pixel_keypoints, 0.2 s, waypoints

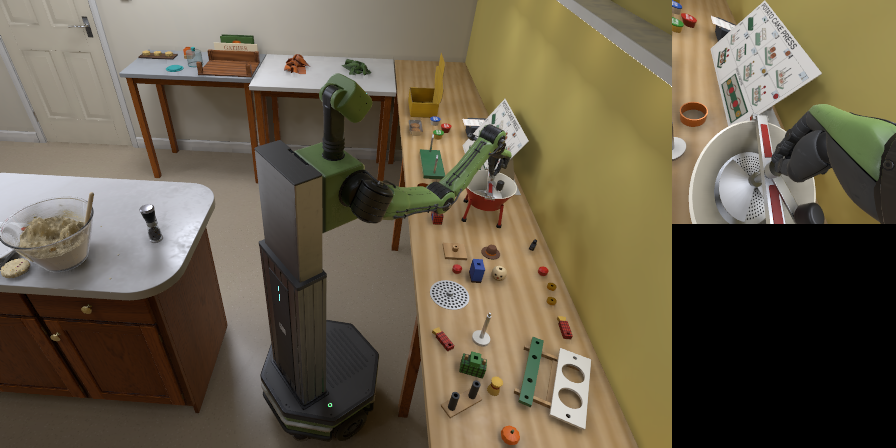R 607 -200 1711, -1 78 63, 77 -40 50, 0, tips 15 43 124, 24 50 125, 6 50 125, -10 43 56. Base. Camera 1116, 2 -78 -63

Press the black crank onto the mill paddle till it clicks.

R663373492654417492657414493t501510496i498496498m499495497r500500500 B500500500
